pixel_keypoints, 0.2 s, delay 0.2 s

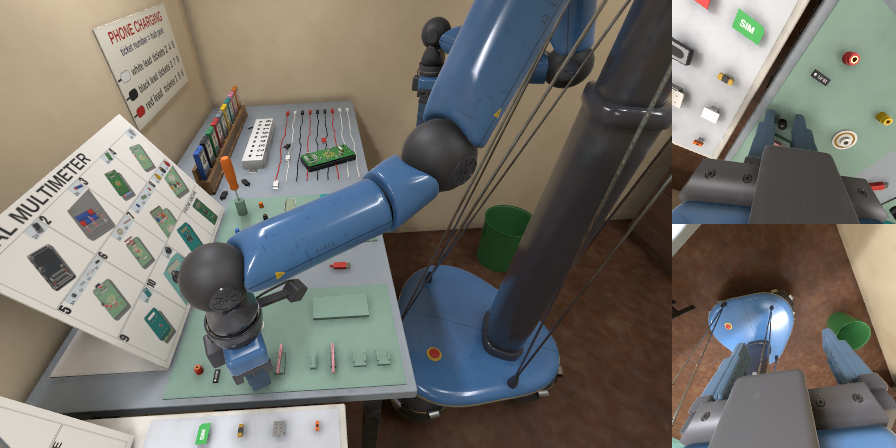R 271 -330 1000, 4 76 65, 36 -62 70, 94. L -121 226 503, 5 76 65, -43 -57 70, 24. Base. Camera 509, -4 -76 -65

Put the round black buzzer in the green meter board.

R593277500 L402652497418704486423728508 B500500500
